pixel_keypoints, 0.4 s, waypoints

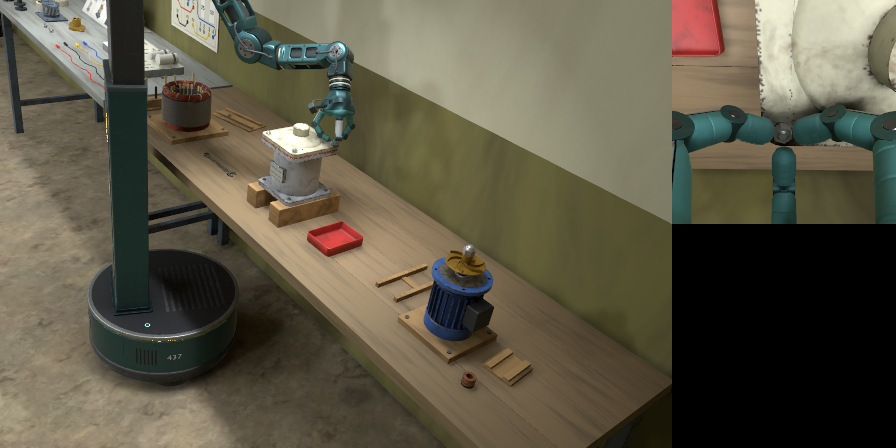R -10 -229 1882, -14 85 51, -16 -53 83, 17, tips 0 -17 136, 14 8 136, -15 9 136. Base. Camera 986, 13 -85 -51

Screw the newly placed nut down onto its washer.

R501319500502383501490374498t500501500i499499500m500500500 B500500500
